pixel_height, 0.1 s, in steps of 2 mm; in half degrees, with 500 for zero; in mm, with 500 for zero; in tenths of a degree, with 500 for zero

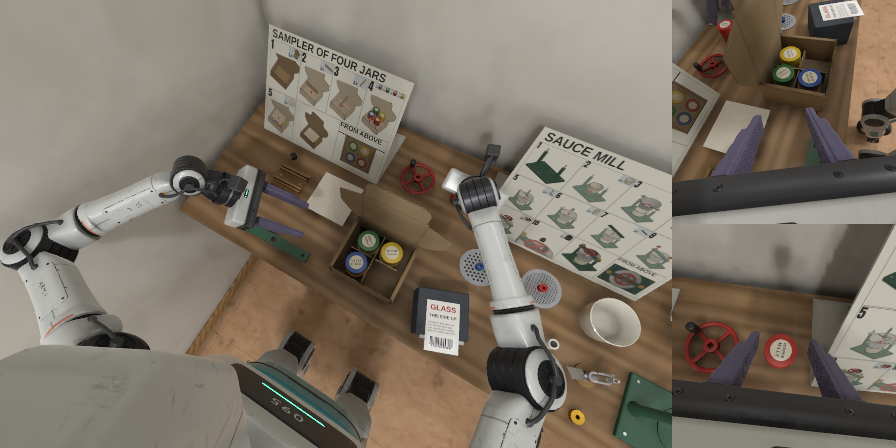R 305 746 359, 30 82 48, 85 0 -53, 72. L -132 689 255, 70 71 -10, -14 0 -99, 63. Base. Camera 1624, -6 94 33, 100 6 0

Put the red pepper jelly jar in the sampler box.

R467187428501499500500 L299218467 B500500500
